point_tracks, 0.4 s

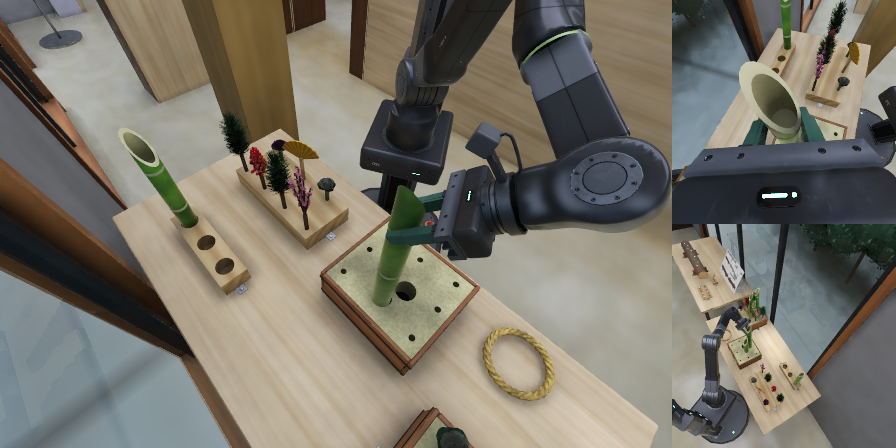R 94 -1 432, -70 14 70, 38 -75 54, 43. Camera 736, 0 -58 -82
0: (488.5, 207.0, 0.348)
1: (394.3, 239.2, 0.415)
2: (406.0, 206.5, 0.449)

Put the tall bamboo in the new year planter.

0: (486.4, 210.7, 0.352)
1: (394.6, 239.1, 0.422)
2: (404.4, 211.4, 0.451)
